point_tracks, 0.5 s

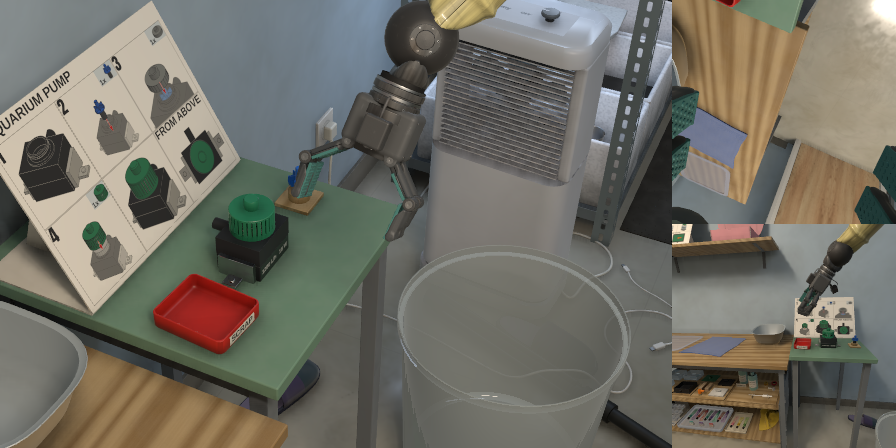R 12 -9 1352, -38 90 19, 88 42 -22, 112. Camera 1109, 1 -78 -63
0: (383.7, 124.3, 1.329)
1: (297.2, 193.4, 1.367)
2: (393.7, 238.9, 1.338)

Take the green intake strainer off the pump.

0: (323.3, 98.5, 1.421)
1: (245.6, 172.7, 1.431)
2: (323.4, 177.4, 1.519)
